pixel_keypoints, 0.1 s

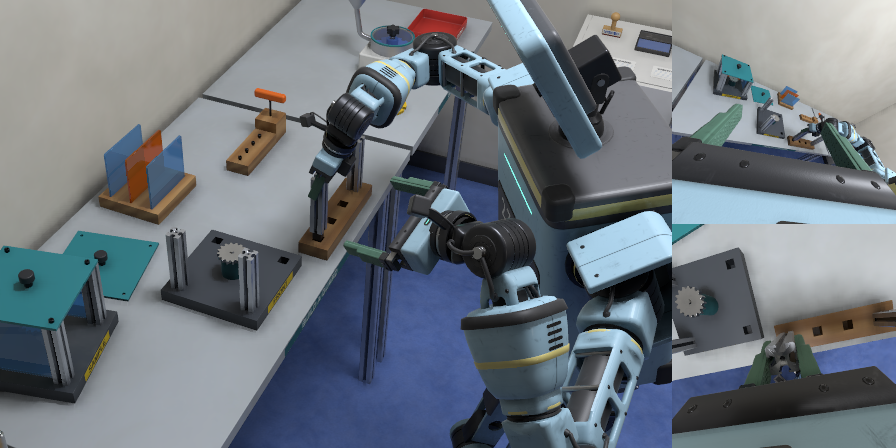R -38 -74 1964, -32 66 67, 39 -56 73, 30. L 58 -11 1300, -70 -20 68, 56 -75 35, 110. Base. Camera 1325, 3 -78 -62

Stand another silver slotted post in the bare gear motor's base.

R495368485475434491479426480 L606513500 B500500500
